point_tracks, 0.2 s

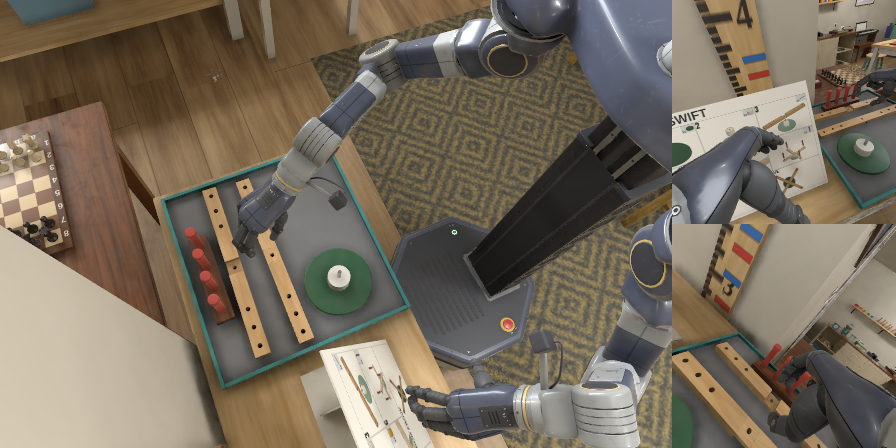R -148 37 912, -20 58 79, -74 45 -51, 43, tips 15 18 124, 24 76 125, 6 76 125, -10 40 66, -21 39 60. L 176 252 744, -23 -5 97, 91 -36 19, 96, tips 15 12 123, 21 -106 124, 4 -106 125, -13 -107 122, -28 -104 102. Base. Camera 985, 4 -39 -92
0: (265.4, 204.7, 0.817)
1: (273.4, 234.1, 0.928)
2: (247.5, 248.9, 0.896)
3: (0.015, 0.018, 0.124)
4: (0.024, 0.076, 0.125)
5: (0.006, 0.076, 0.125)
6: (-0.010, 0.040, 0.066)
7: (-0.021, 0.039, 0.060)
10: (483.8, 411.5, 0.628)
11: (474.2, 363.3, 0.756)
12: (412.1, 393.7, 0.733)
13: (0.015, 0.012, 0.123)
14: (0.021, -0.106, 0.124)
15: (0.004, -0.106, 0.125)
16: (-0.013, -0.107, 0.122)
17: (-0.028, -0.104, 0.102)
base: (0.000, 0.000, 0.000)

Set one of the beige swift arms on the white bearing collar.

0: (250.0, 198.5, 0.828)
1: (262.0, 233.3, 0.934)
2: (233.7, 244.7, 0.904)
7: (-0.021, 0.040, 0.059)
10: (483.7, 411.5, 0.628)
11: (474.2, 363.3, 0.756)
12: (412.1, 393.6, 0.733)
